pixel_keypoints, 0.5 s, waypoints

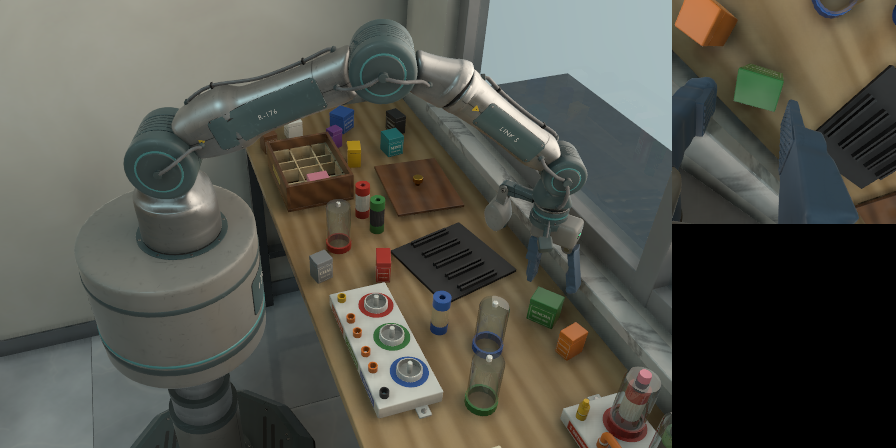R 395 98 1317, 1 79 61, -82 -35 46, 65. Base. Camera 1000, -1 -79 -62

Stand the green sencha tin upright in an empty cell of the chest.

R706533521715614520675588520 B500500500
